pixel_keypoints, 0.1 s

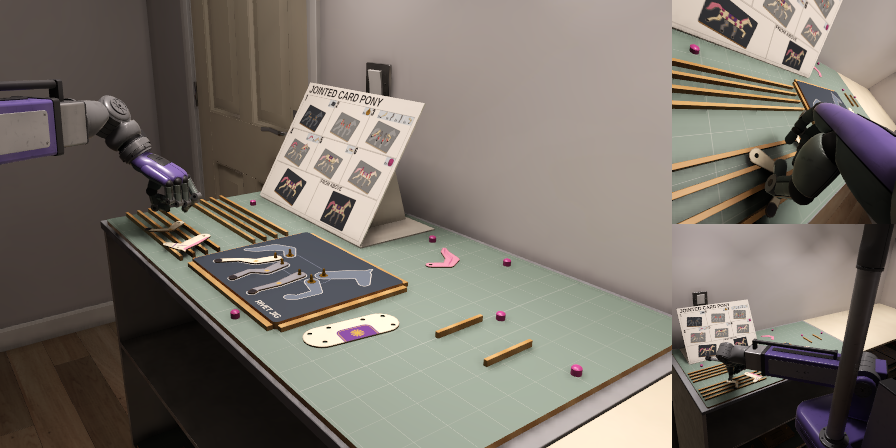R -328 -21 1292, 4 95 31, 98 3 -21, 10, tips 18 27 104, 17 68 105, 7 36 87, -8 32 78, -18 32 70. Base. Camera 452, 0 -94 -33

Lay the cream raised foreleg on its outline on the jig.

R331398503331482505347483504t500500500i500500500m500500500r500500500l500500500 B500500500
